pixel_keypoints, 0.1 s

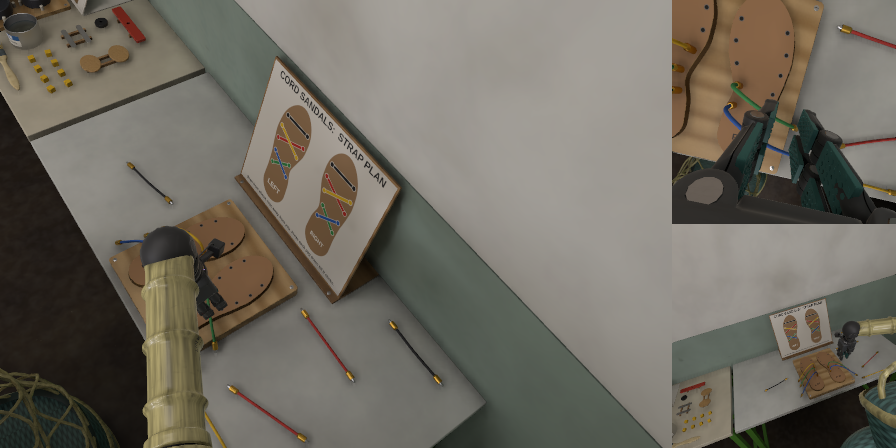R -249 150 1161, 9 45 89, 57 71 -42, 24. Base. Camera 1206, 8 -56 -82

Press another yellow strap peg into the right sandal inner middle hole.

R359595494369622491374652487 B500500500
